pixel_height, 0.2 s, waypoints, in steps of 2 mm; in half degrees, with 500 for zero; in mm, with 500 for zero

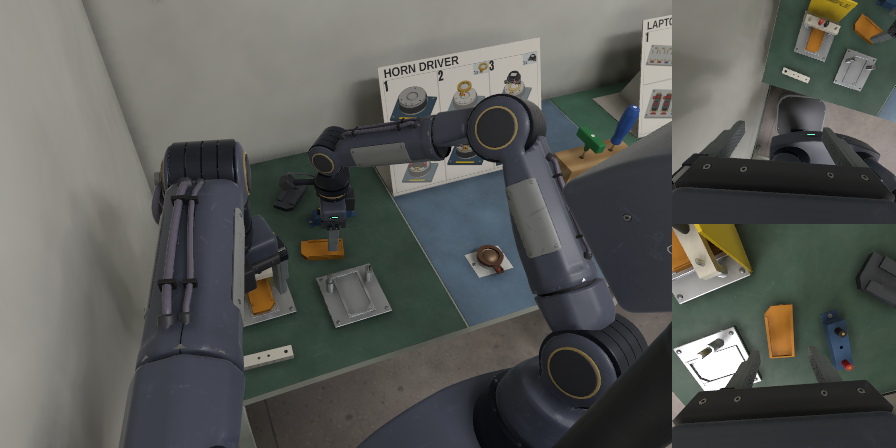R 0 833 711, 0 100 0, -8 0 100, 68. L -119 567 362, 0 100 0, 86 0 51, 110. Camera 1693, 1 75 66, 100 -1 0

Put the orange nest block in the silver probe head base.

R322234428500501500500 L237302563500500500500
